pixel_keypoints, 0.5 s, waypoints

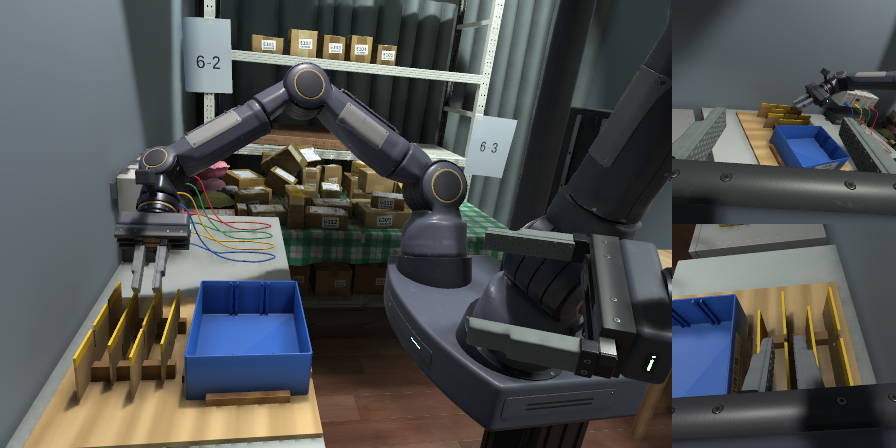R -295 93 713, 8 85 -52, -98 -3 -20, 18. L 131 48 385, -93 -13 35, 36 -55 76, 110. Base. Camera 1276, 9 -94 -32

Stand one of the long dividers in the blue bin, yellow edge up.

R322539523 L820625500661518500645669500 B500500500
